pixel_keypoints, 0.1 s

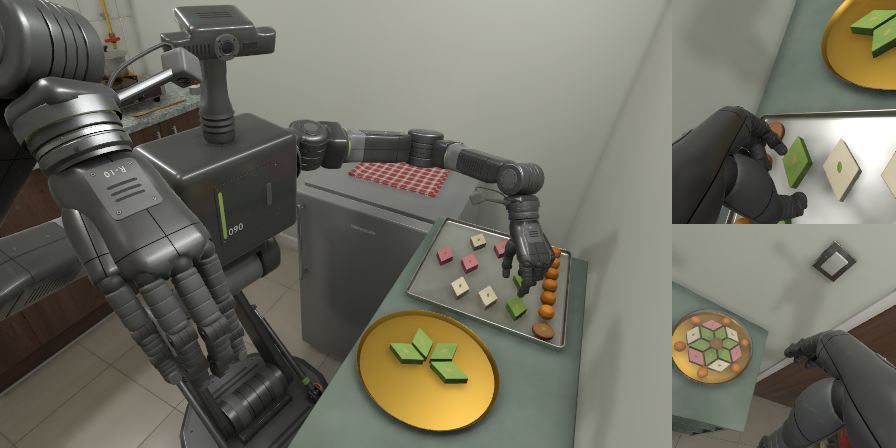R -125 75 339, -2 82 57, 75 39 -53, 96, tips 15 -12 123, 21 106 124, 4 106 125, -13 107 122, -28 104 102. L 384 126 872, -3 82 57, -17 -57 81, 28, tips 15 -17 125, 15 -77 126, 6 -44 74, -9 -40 66, -21 -39 59. Base. Camera 655, 2 -82 -57

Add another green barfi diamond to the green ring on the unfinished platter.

R318445500316584500393688500 L699506531674561529691584526t500500500i500500500m500500500r500500500l500500500 B500500500
